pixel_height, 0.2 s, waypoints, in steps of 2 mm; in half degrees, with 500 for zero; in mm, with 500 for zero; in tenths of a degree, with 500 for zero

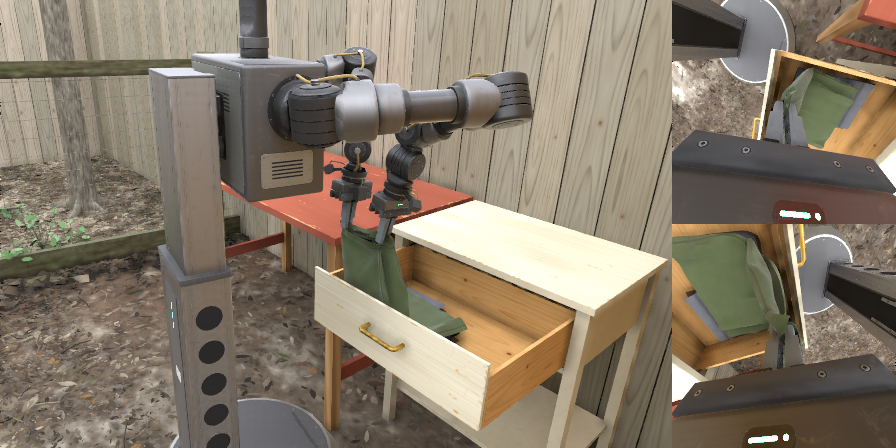R 131 506 1219, -21 98 6, -76 -13 -64, 5. L 42 507 1319, -11 99 -6, 76 12 64, 5. Base. Camera 1422, 1 36 93, 100 -3 0

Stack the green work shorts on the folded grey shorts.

R389241448512500494495 L354226448509500492495 B500500500
